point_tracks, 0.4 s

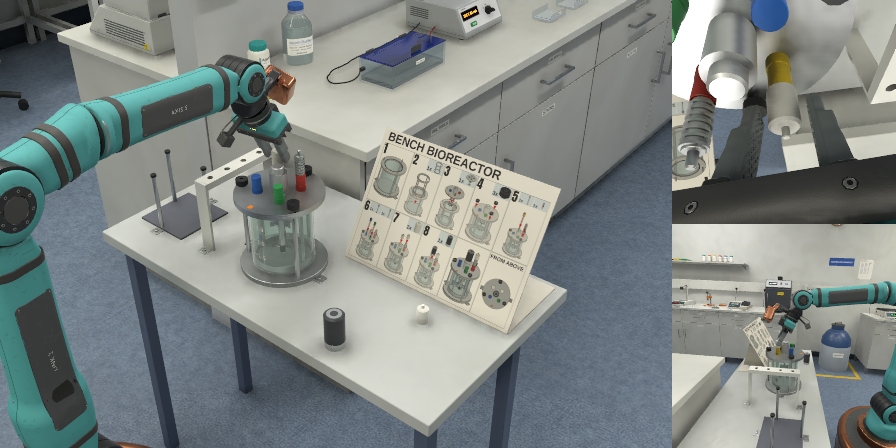R -126 -150 1731, 26 56 79, -83 -29 48, 36. Camera 1072, -3 -84 -55
0: (256.1, 114.8, 1.637)
1: (285.8, 155.6, 1.718)
2: (265.0, 149.0, 1.745)

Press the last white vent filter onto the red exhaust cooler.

0: (257.7, 98.5, 1.568)
1: (292.5, 142.1, 1.643)
2: (269.3, 133.4, 1.679)
